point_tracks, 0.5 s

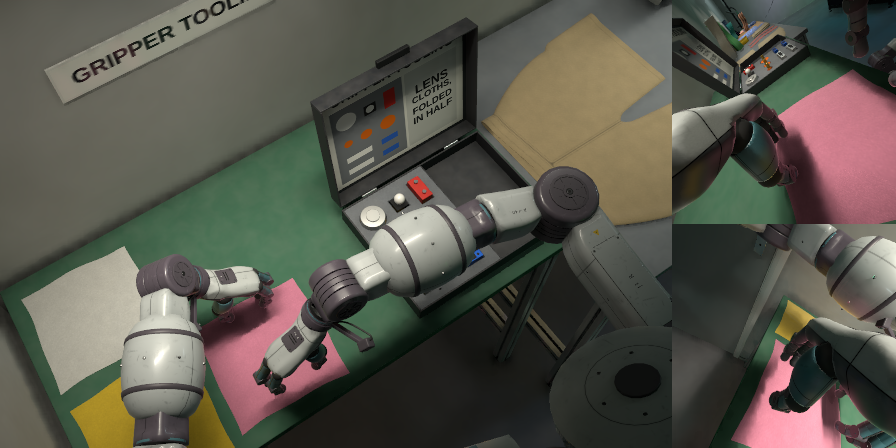R -76 291 1447, 5 49 87, -87 44 -20, 61, tips 22 16 153, 30 98 155, 6 98 155. L -192 177 1575, 4 50 87, -86 45 -22, 55, tips 21 -20 153, 30 -96 155, 6 -96 155. Base. Camera 1490, -4 -49 -87
0: (289.6, 351.5, 1.343)
1: (314.1, 362.6, 1.455)
2: (277.3, 382.8, 1.439)
3: (0.022, 0.016, 0.153)
4: (0.030, 0.098, 0.155)
5: (0.006, 0.098, 0.155)
10: (235.4, 282.1, 1.471)
11: (228.4, 314.9, 1.567)
12: (260.0, 297.9, 1.584)
13: (0.021, -0.020, 0.153)
14: (0.030, -0.096, 0.155)
15: (0.006, -0.096, 0.155)
base: (0.000, 0.000, 0.000)

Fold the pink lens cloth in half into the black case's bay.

0: (284.7, 365.3, 1.382)
1: (307.1, 375.2, 1.494)
2: (274.0, 394.1, 1.478)
3: (0.022, 0.020, 0.153)
4: (0.030, 0.095, 0.155)
5: (0.006, 0.096, 0.154)
10: (236.2, 284.4, 1.481)
11: (229.0, 316.9, 1.576)
12: (260.7, 299.8, 1.593)
